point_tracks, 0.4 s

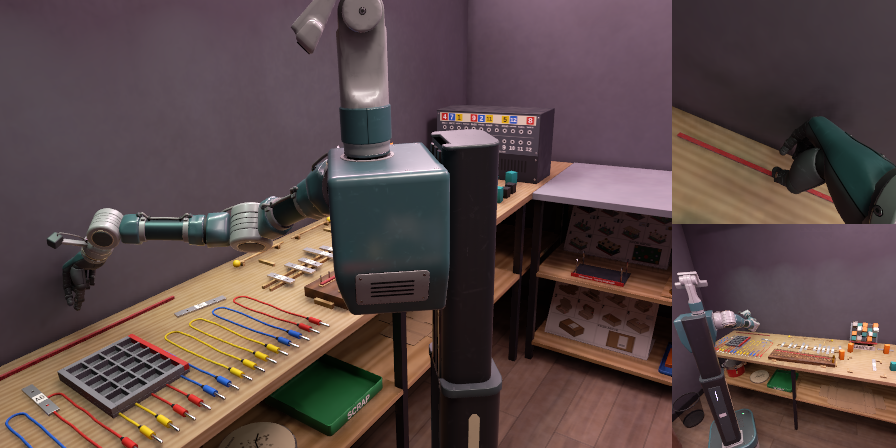R -621 186 1266, -12 99 12, -75 -17 64, 10, tips 15 30 125, 15 65 125, 7 44 74, -10 40 66, -21 39 60. Base. Camera 670, -6 -94 -34
0: (76.1, 251.7, 1.252)
1: (75.7, 303.0, 1.257)
2: (70.3, 299.7, 1.276)
3: (0.015, 0.030, 0.125)
4: (0.015, 0.065, 0.125)
5: (0.007, 0.044, 0.074)
6: (-0.010, 0.040, 0.066)
7: (-0.021, 0.039, 0.060)
base: (0.000, 0.000, 0.000)

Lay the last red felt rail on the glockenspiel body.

0: (78.1, 256.0, 1.258)
1: (77.7, 307.0, 1.263)
2: (72.3, 303.7, 1.282)
3: (0.015, 0.030, 0.124)
5: (0.006, 0.044, 0.074)
